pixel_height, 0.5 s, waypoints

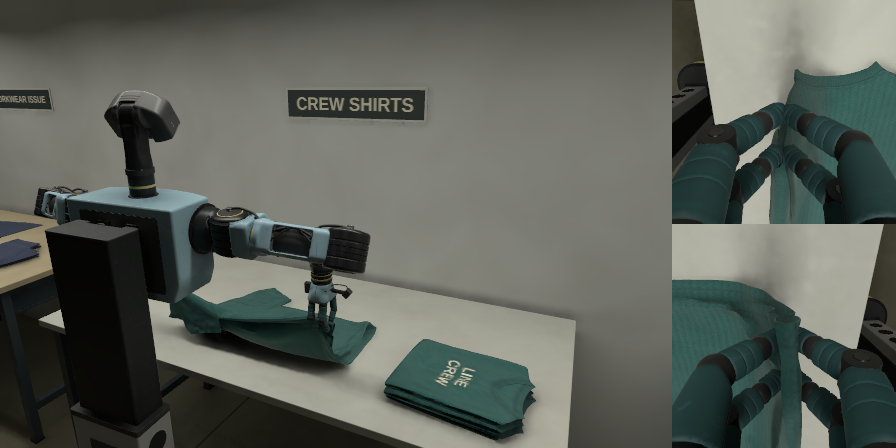R -47 685 1237, 1 100 0, -44 1 -90, 0, tips 18 -4 131, 19 9 132, -19 8 132, -19 -6 131. L -586 671 1505, 0 100 0, 43 0 90, 0, tips 19 4 131, 19 -5 133, -19 -6 133, -19 5 132. Base. Camera 865, 0 30 95, 100 2 0

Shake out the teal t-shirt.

R322333150499499501500t500528481i500459468m500460468r500538470 L165293158500501500500t500474482i500541466m500542466r500460468 B500500500
